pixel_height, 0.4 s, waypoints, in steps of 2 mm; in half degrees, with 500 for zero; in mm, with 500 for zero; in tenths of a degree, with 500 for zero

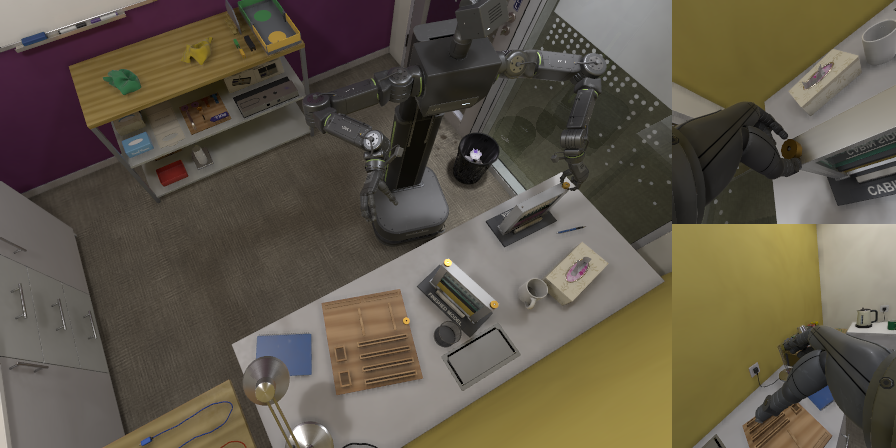R 120 995 523, 45 53 -72, -72 -26 -64, 81, tips 13 -10 103, 18 89 104, 3 90 105, -11 90 102, -24 88 86. L 871 1303 788, -1 100 0, -62 -1 78, 20, tips 13 -17 104, 13 -62 105, 5 -37 62, -9 -35 54, -18 -33 48. Base. Camera 2291, -2 90 43, 100 2 0

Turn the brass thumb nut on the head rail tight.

R383209648 L567184494500495499497t500497500i500503500m500500500r500501501l500500501
